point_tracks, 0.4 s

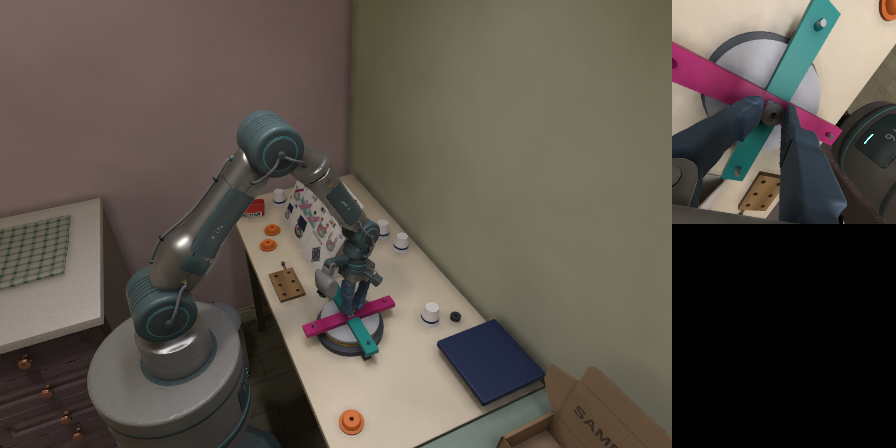R 32 240 1215, -13 90 42, -77 18 -61, 27. Base. Camera 1022, 0 -79 -61
0: (352.4, 271.9, 1.165)
1: (352.3, 305.5, 1.230)
2: (339.9, 310.4, 1.201)
base: (0.000, 0.000, 0.000)

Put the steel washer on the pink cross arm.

0: (352.4, 272.9, 1.167)
1: (352.2, 306.4, 1.232)
2: (340.0, 311.3, 1.204)
